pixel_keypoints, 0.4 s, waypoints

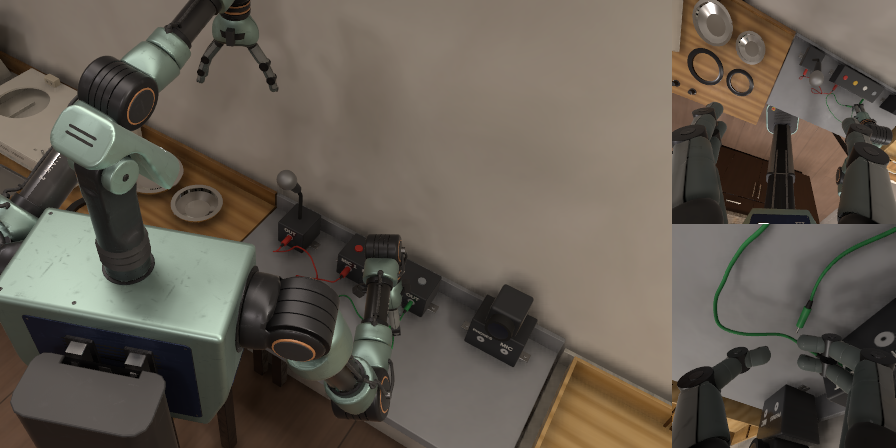R 139 229 1532, 16 74 65, -3 -65 76, 26, tips 0 -22 130, 12 21 131, -12 21 131. L -201 -296 1338, -7 68 73, 98 18 -7, 126, tips 0 75 145, 12 -74 147, -12 -74 147. Base. Camera 1327, 7 -68 -73

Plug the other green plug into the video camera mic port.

R552598497546658503550632503t500500500i500501500m500501500 L399204500436292500367274500
